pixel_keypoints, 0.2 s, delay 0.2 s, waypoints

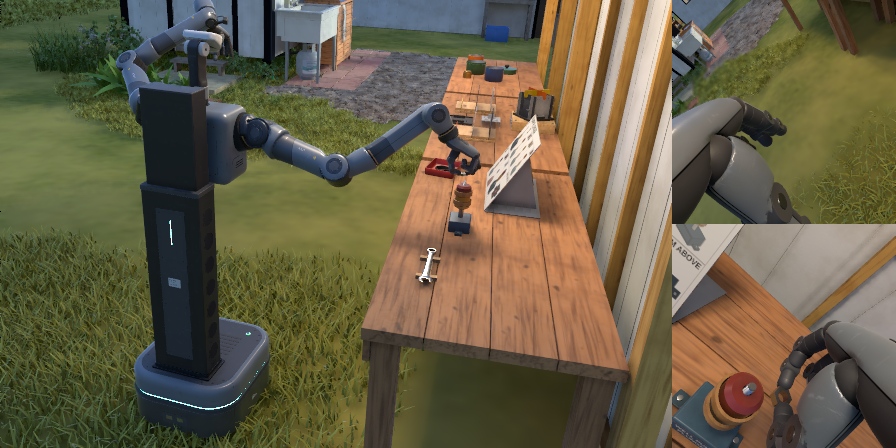R 403 -151 2043, -3 92 39, 99 8 -12, 5, tips 17 30 108, 25 59 109, 6 45 65, -13 42 58. L -463 -686 2637, -4 91 40, -31 37 -88, 96, tips 17 13 122, 29 -106 123, 6 -107 125, -18 -107 121. Base. Camera 1719, 4 -91 -41

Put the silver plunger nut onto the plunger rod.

R632376511626431510631431511t500504498i500496498m500500500r500500500 L385203500380251500393245500 B500500500
